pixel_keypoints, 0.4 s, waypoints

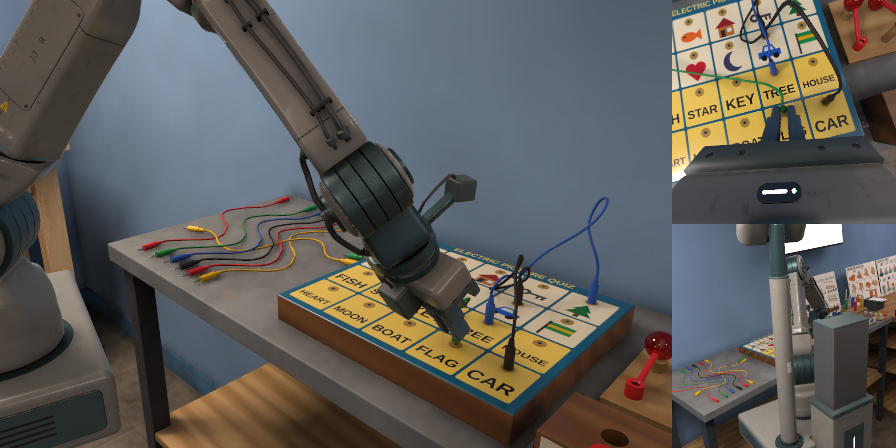R 133 115 659, 47 65 59, 57 29 -77, 10. Base. Camera 1222, 0 -94 -34

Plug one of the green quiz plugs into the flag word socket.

R573563506608653499620664511
